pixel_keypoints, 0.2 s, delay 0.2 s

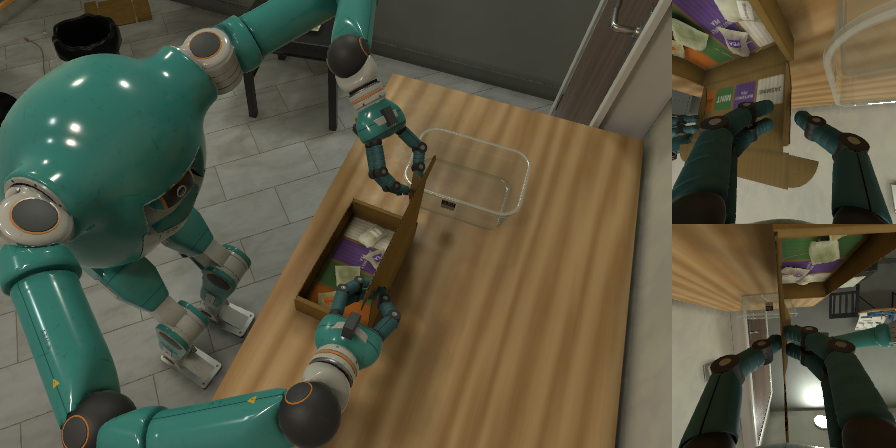R 57 103 760, 37 -49 79, -92 -34 22, 0, tips 0 -9 144, 12 6 144, -12 7 146. L 127 -74 884, 45 88 17, 80 -48 35, 23, tips 0 20 145, 12 -19 146, -12 -20 147. Base. Camera 818, 1 -58 -82

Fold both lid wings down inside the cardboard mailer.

R508681500t500514494i500490496m500486494 L542323504580411500557428499t500505500i500495500m500495500 B500500500
